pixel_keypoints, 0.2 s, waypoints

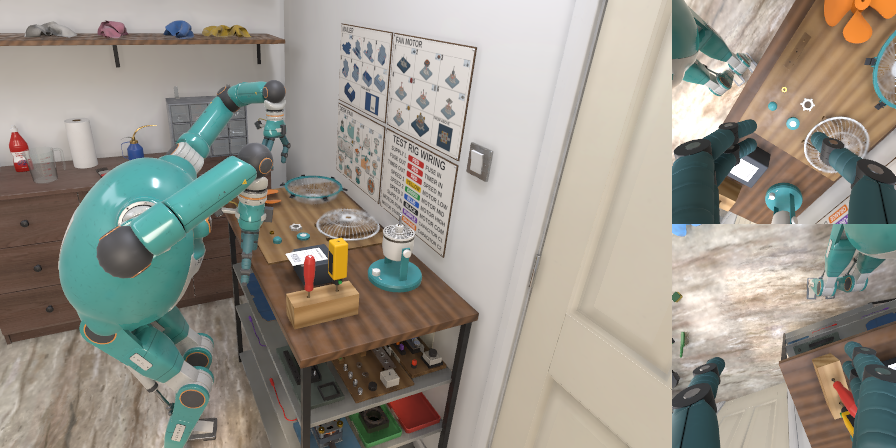R -199 80 1051, -15 89 43, -10 -45 89, 126, tips 0 -75 146, 12 74 147, -12 74 147. L -205 -213 1607, -3 90 43, 57 -34 75, 59, tips 0 39 145, 12 -37 146, -12 -38 147. Base. Camera 821, 3 -90 -44

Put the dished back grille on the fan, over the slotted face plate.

R416481499410579500413528500i500500500m500500500 L439354500448402502431411497t500500500i500500500m500500500 B496506508
